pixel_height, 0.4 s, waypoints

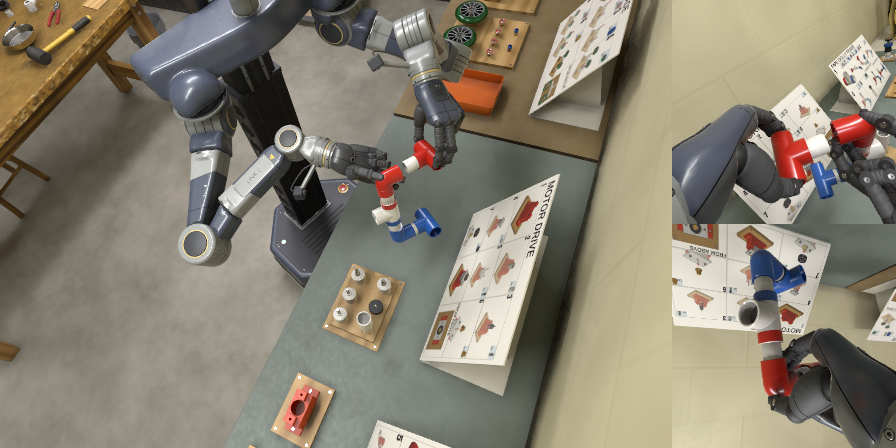R -17 732 499, 64 -45 -62, 67 73 17, 33, tips 15 23 124, 24 67 125, 6 74 125, -10 43 56, -22 42 51. L 70 724 547, -14 90 -41, -48 31 83, 51, tips 15 -14 124, 23 -80 125, 7 -81 126, -10 -43 55, -22 -42 50. Base. Camera 1072, -14 87 48, 99 16 0

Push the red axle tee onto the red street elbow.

R387178341501500500485t502530490i499487496m499484495r500499500l501499501 L427155351501504498485t501470494i500517498m499523494r500500500l500500500 B500500500
